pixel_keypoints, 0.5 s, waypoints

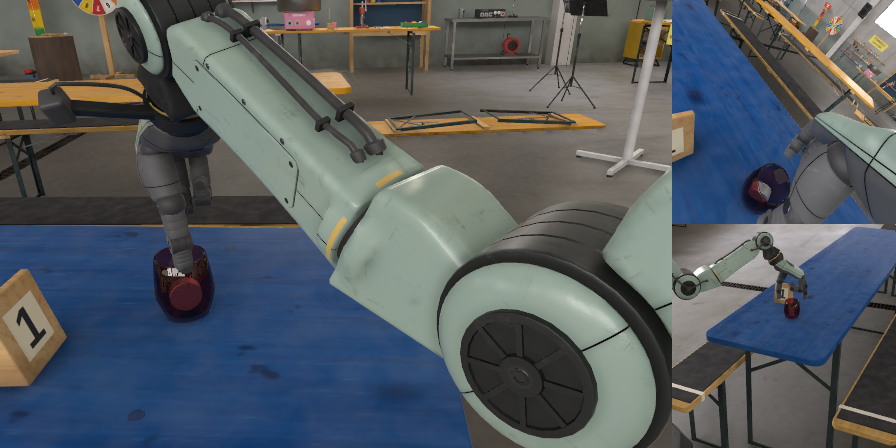R -182 15 580, 2 92 40, -38 -36 85, 58, tips 20 4 149, 19 109 150, 8 52 90, -13 48 80. Camera 1116, -2 -91 -41

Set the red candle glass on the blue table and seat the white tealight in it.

R331414533350581537343540527t500501500i500499500m499500499r500500500
